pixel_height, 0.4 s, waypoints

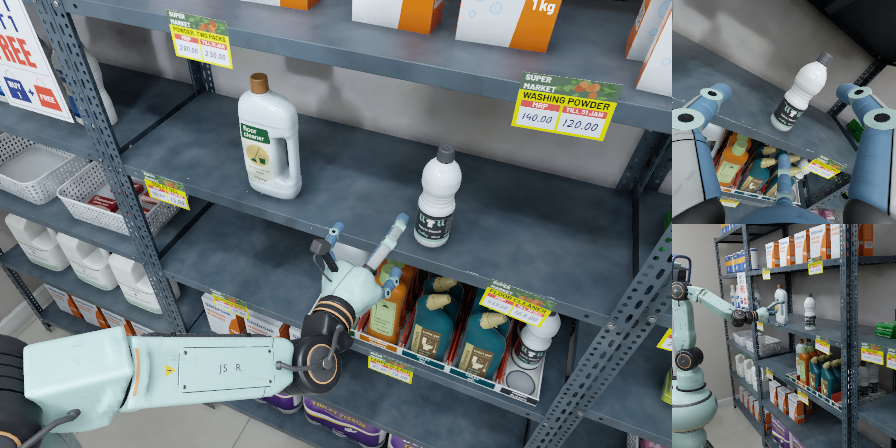R 68 572 558, 44 0 90, 90 0 -44, 126, tips 0 -71 147, 62 35 146, -61 36 147. Base. Camera 1071, 0 69 72, 100 0 0

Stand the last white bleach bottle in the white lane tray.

R378242498500500500501t500500500i500500500m500500500 B515448502
